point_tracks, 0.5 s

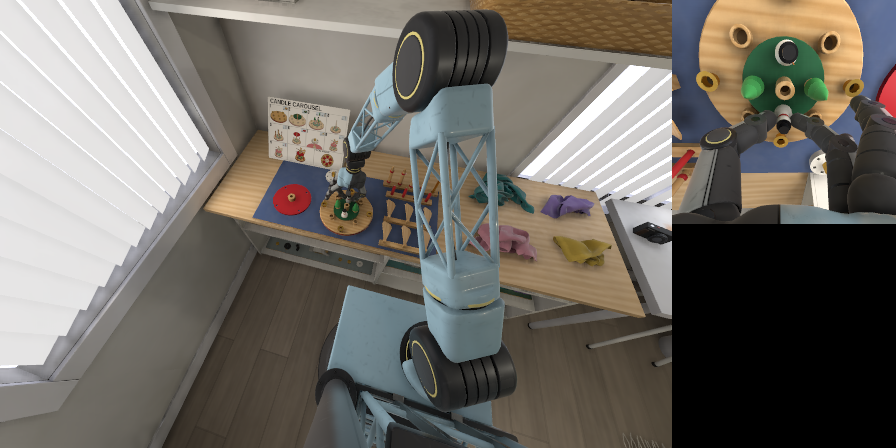R 59 -125 1017, -5 50 87, -96 -25 9, 17, tips 0 -22 176, 30 95 176, 0 18 177, -30 95 176. Base. Camera 899, 0 -51 -86
0: (350.8, 177.7, 0.913)
1: (352.0, 196.5, 1.015)
2: (344.0, 194.6, 1.019)
3: (0.000, -0.022, 0.176)
4: (0.030, 0.095, 0.176)
5: (0.000, 0.018, 0.177)
6: (-0.030, 0.095, 0.176)
base: (0.000, 0.000, 0.000)

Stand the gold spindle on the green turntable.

0: (361.8, 166.3, 0.866)
1: (363.9, 187.9, 0.967)
2: (351.4, 184.2, 0.974)
3: (0.000, -0.031, 0.176)
4: (0.030, 0.122, 0.159)
5: (0.000, 0.029, 0.178)
6: (-0.030, 0.123, 0.158)
